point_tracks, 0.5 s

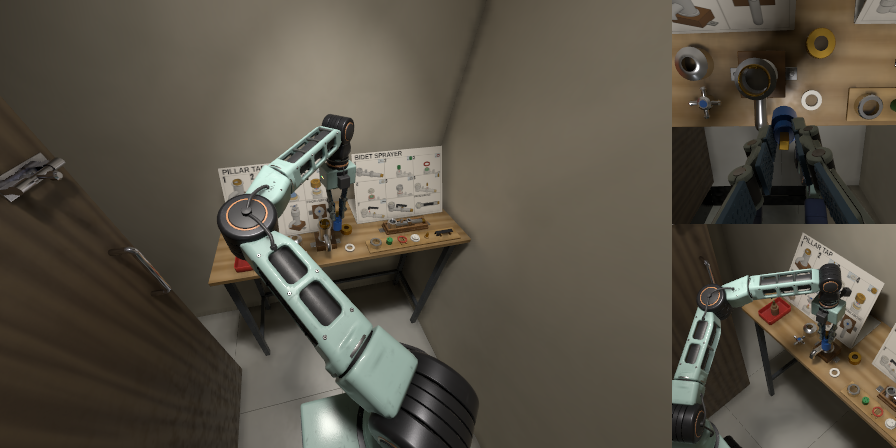R 4 -36 767, 0 75 67, 89 -30 34, 21. Base. Camera 673, 0 -75 -67
0: (336.4, 182.0, 0.687)
1: (330.8, 214.1, 0.760)
2: (341.3, 210.8, 0.774)
base: (0.000, 0.000, 0.000)

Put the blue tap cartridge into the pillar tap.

0: (332.1, 181.2, 0.672)
1: (329.3, 212.3, 0.752)
2: (335.2, 212.5, 0.751)
